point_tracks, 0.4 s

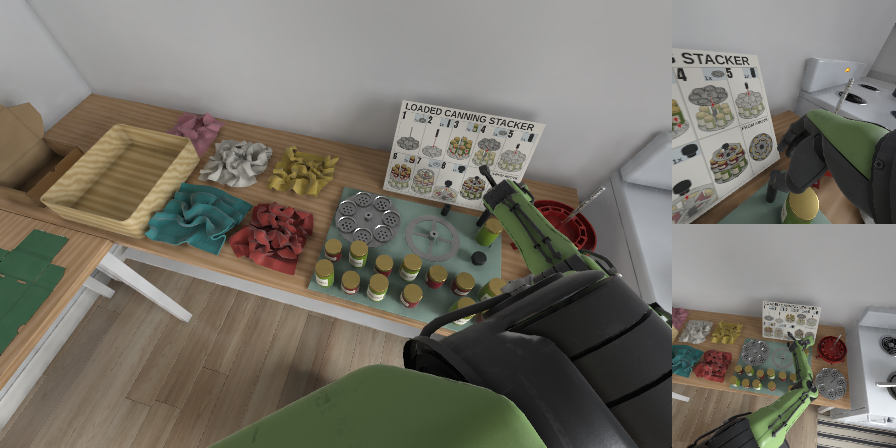R 466 -71 887, -2 15 99, 96 -27 6, 33, tips 15 23 125, 24 71 125, 6 71 125, -10 41 66. Base. Head -25 57. Camera 860, 0 -54 -84
0: (522.8, 187.6, 0.768)
1: (488.1, 200.9, 0.885)
2: (505.4, 195.9, 0.889)
3: (0.015, 0.023, 0.125)
4: (0.024, 0.071, 0.125)
5: (0.006, 0.071, 0.125)
6: (-0.010, 0.041, 0.066)
base: (0.000, 0.000, 0.000)
head: (-0.437, 0.996)

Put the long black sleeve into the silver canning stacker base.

0: (521.1, 189.3, 0.774)
1: (486.9, 202.3, 0.891)
2: (504.0, 197.3, 0.895)
3: (0.014, 0.023, 0.124)
6: (-0.010, 0.040, 0.065)
